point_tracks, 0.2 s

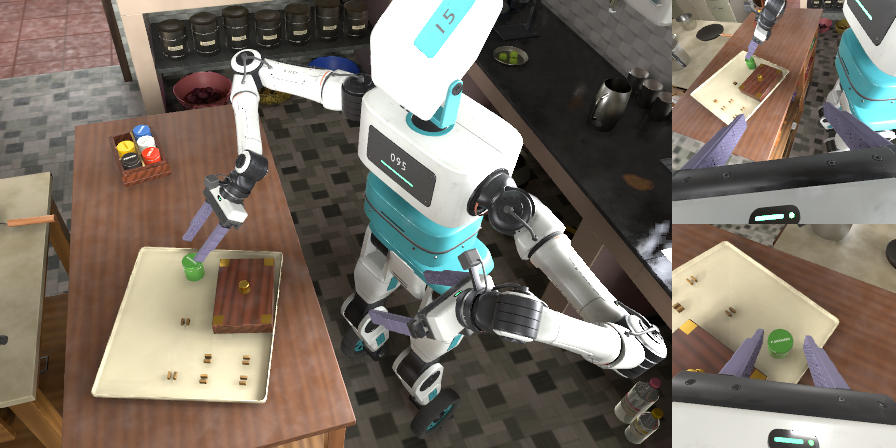R -350 56 1376, -60 74 31, -51 -65 57, 66. L 124 131 1008, -51 0 86, 76 -46 45, 128. Base. Camera 1164, 3 -68 -74
0: (219.3, 209.3, 1.339)
1: (200.0, 257.5, 1.352)
2: (187.2, 234.1, 1.401)
10: (448.9, 303.5, 0.904)
11: (431.5, 274.9, 1.041)
12: (373.5, 317.3, 0.974)
base: (0.000, 0.000, 0.000)

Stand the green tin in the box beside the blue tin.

0: (220.0, 210.7, 1.339)
1: (200.7, 259.0, 1.351)
2: (187.9, 235.6, 1.400)
10: (448.8, 303.5, 0.905)
11: (431.5, 274.8, 1.041)
12: (373.4, 317.2, 0.974)
